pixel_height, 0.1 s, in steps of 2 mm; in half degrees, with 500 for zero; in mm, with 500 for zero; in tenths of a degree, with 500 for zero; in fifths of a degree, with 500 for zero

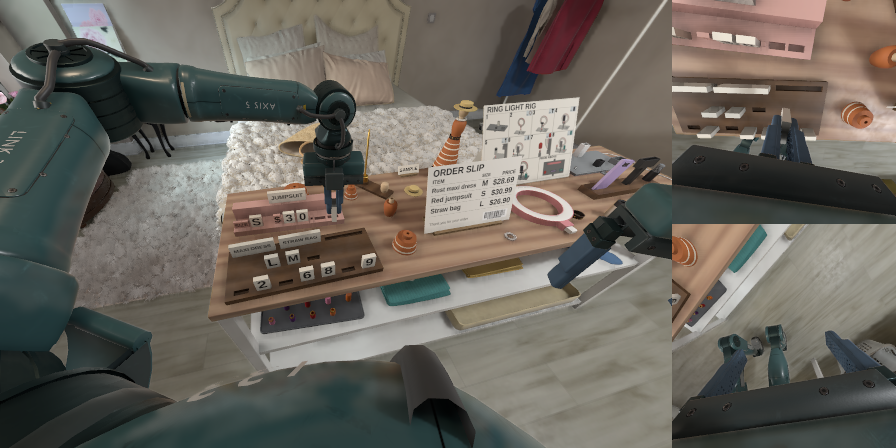R 323 240 142, 0 100 0, 96 0 -29, 110. L -5 335 399, 0 100 0, 100 0 5, 10. Base. Head 17 44. Camera 1143, 0 70 72, 100 0 0

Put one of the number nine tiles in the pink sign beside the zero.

L329200404501454500490 B500500500
